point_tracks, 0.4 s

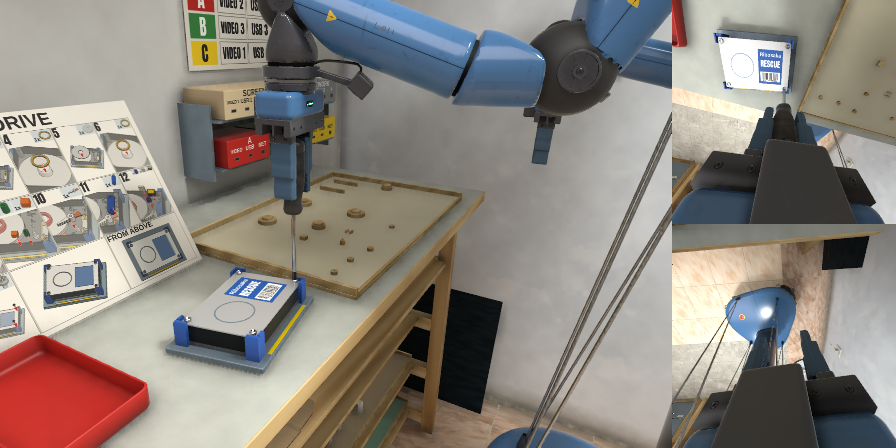R 428 -143 980, -3 93 36, 39 -32 86, 45. L -57 -51 620, -2 93 36, 39 -32 86, 30. Base. Camera 360, 2 -93 -36
0: (550.1, 95.4, 0.937)
1: (539.0, 157.7, 0.952)
2: (539.3, 151.5, 1.009)
10: (290.3, 91.2, 0.577)
11: (300.3, 180.3, 0.642)
12: (282.5, 189.8, 0.599)
base: (0.000, 0.000, 0.000)

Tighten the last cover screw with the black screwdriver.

0: (549.7, 95.4, 0.937)
1: (538.7, 157.7, 0.952)
2: (539.0, 151.5, 1.009)
10: (290.2, 94.0, 0.577)
11: (299.1, 187.1, 0.623)
12: (284.0, 187.8, 0.618)
